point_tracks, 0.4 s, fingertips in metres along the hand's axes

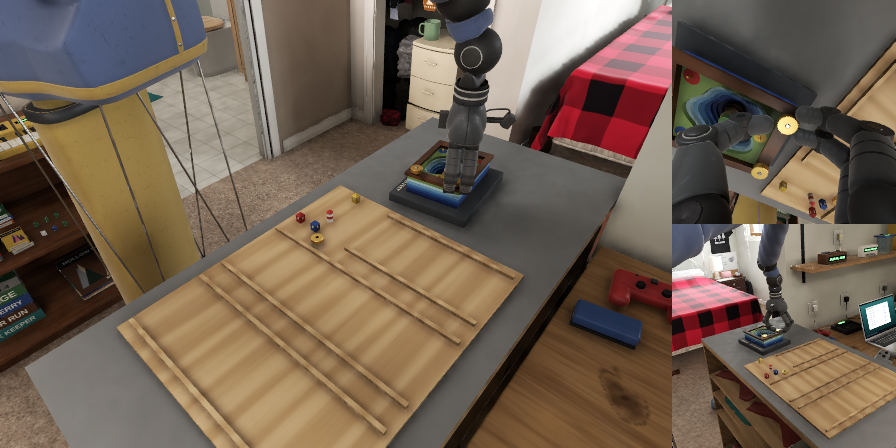R 248 -85 887, 4 77 63, -23 62 -75, 24, tips 0 -24 159, 15 23 160, -15 22 160. Camera 1438, -4 -78 -63
0: (464.0, 128.3, 0.811)
1: (455.5, 175.7, 0.904)
2: (455.1, 187.5, 0.871)
3 thumb: (0.000, -0.024, 0.159)
4 index: (0.015, 0.023, 0.160)
5 middle: (-0.015, 0.022, 0.160)

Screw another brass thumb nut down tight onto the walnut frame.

0: (463.0, 127.7, 0.812)
1: (446.7, 176.2, 0.902)
2: (462.2, 185.9, 0.873)
5 middle: (-0.015, 0.023, 0.160)
